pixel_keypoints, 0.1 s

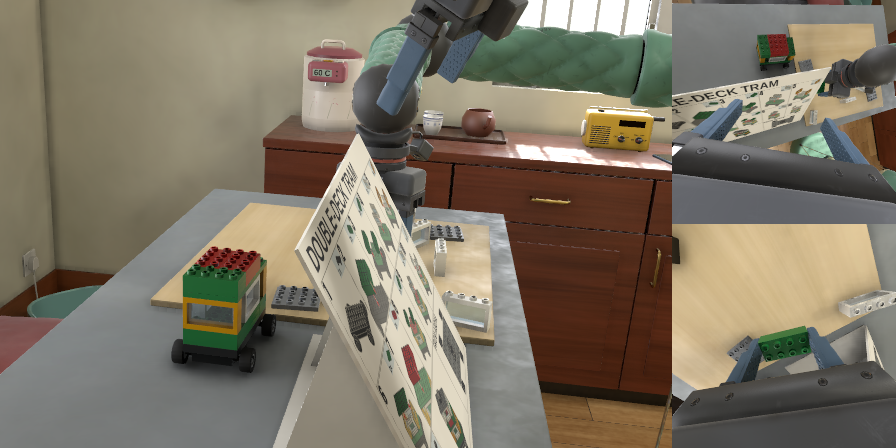R 53 39 1069, -5 95 30, 87 19 -46, 63. L 83 -133 744, -37 70 62, 55 -37 75, 110. Base. Camera 440, 5 -95 -30

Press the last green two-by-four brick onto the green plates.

R528397508505515511542535504 L647129500 B500500500
